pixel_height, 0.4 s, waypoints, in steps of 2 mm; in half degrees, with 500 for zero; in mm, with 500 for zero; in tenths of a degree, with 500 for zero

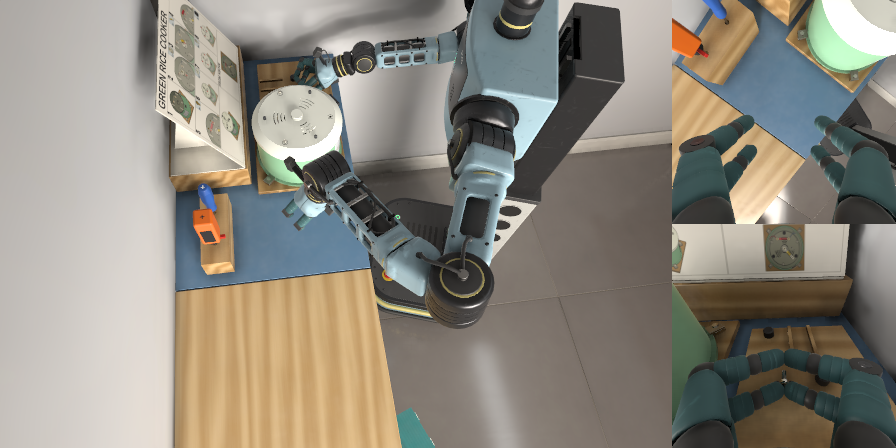R -101 1144 1005, -91 41 -8, -9 0 100, 0, tips 19 -6 108, 19 7 109, -19 8 110, -19 -8 110. L -40 962 494, -18 97 19, 72 0 69, 62, tips 19 39 131, 19 -39 131, -19 -39 131, -19 39 131. Base. Camera 1971, 2 90 43, 100 -2 0

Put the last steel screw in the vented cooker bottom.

R297077421503499473501t500502499i500498498m500497498r500503498 L308208505t500500500i500500500m500499500r500501500 B500500500
